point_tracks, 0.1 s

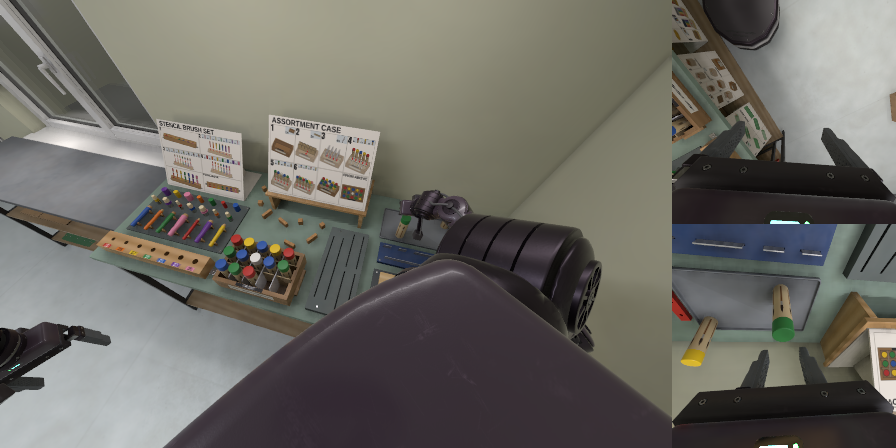R 271 -47 851, 5 2 100, -100 -8 5, 42. L -558 288 488, 0 58 81, -76 53 -38, 110. Base. Head -41 54. Camera 1633, 0 -58 -81
0: (418.9, 207.3, 0.731)
1: (417.3, 211.0, 0.849)
2: (400.2, 209.6, 0.853)
10: (3.9, 352.6, 0.390)
11: (31.6, 384.4, 0.463)
12: (105.2, 337.6, 0.512)
base: (0.000, 0.000, 0.000)
head: (-0.711, 0.948)

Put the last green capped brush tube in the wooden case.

0: (418.0, 208.9, 0.736)
1: (416.6, 212.3, 0.855)
2: (399.5, 210.9, 0.858)
10: (3.7, 352.8, 0.390)
11: (31.5, 384.5, 0.463)
12: (105.2, 337.7, 0.512)
